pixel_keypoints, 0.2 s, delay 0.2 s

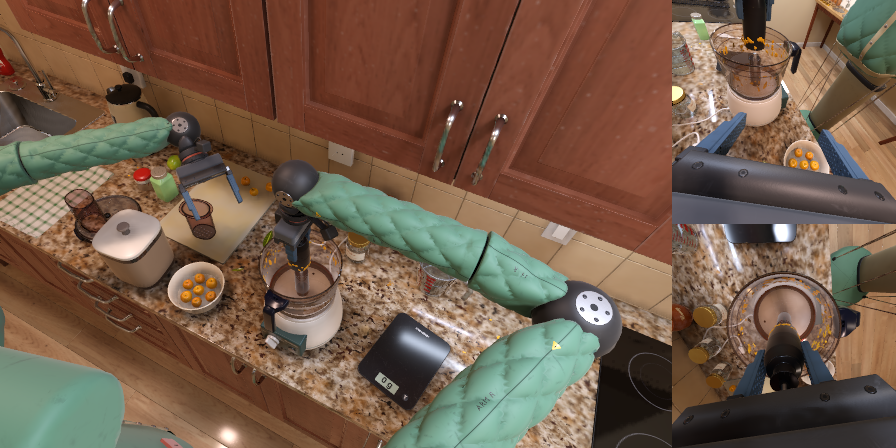R -83 51 919, -5 59 80, -45 71 -55, 46. L -293 -43 1029, 41 91 4, -84 40 -35, 100. Camera 1092, 3 -62 -79

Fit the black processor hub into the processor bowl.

R462497530469531522458559528 L319402510321482540363450545
